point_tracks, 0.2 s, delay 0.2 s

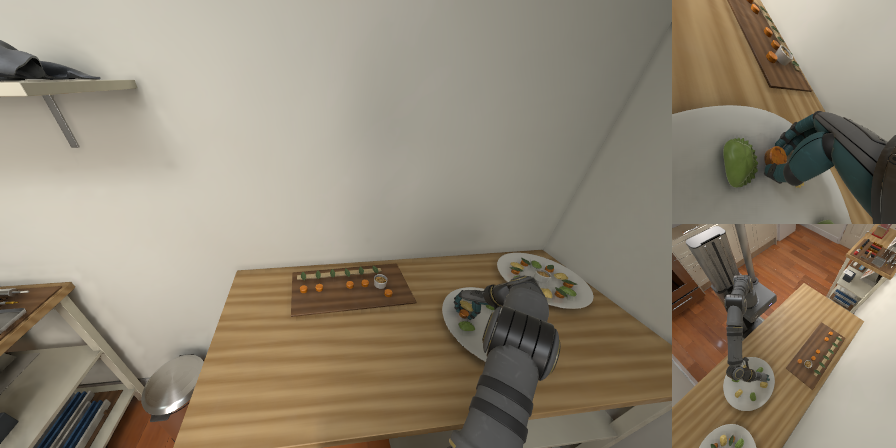R 422 292 794, 0 85 53, -58 -43 70, 23, tips 12 20 105, 18 55 105, 3 55 105. Base. Camera 689, 0 -85 -52
0: (474.1, 285.4, 0.731)
1: (469.3, 316.0, 0.780)
2: (457.0, 307.0, 0.809)
3: (0.012, 0.020, 0.105)
4: (0.018, 0.055, 0.105)
5: (0.003, 0.055, 0.105)
base: (0.000, 0.000, 0.000)

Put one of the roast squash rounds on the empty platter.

0: (473.9, 285.8, 0.732)
1: (468.6, 315.8, 0.781)
2: (457.5, 307.7, 0.808)
3: (0.013, 0.023, 0.104)
4: (0.018, 0.054, 0.105)
5: (0.003, 0.054, 0.104)
